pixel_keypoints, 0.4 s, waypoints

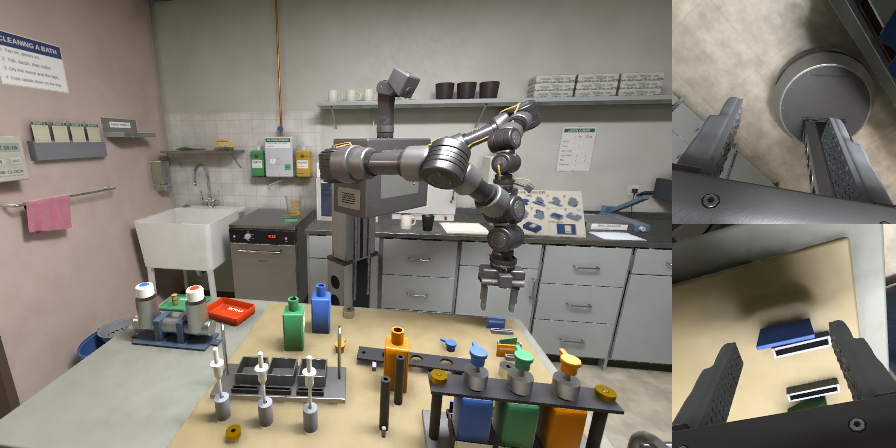R 469 240 959, 1 97 25, 98 3 -17, 66. L 589 -9 1192, 0 97 25, -87 12 -48, 60. Base. Camera 553, 0 -97 -25

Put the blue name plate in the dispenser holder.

R664586499642640500674644501 L665446500654497500667493500 B500500500
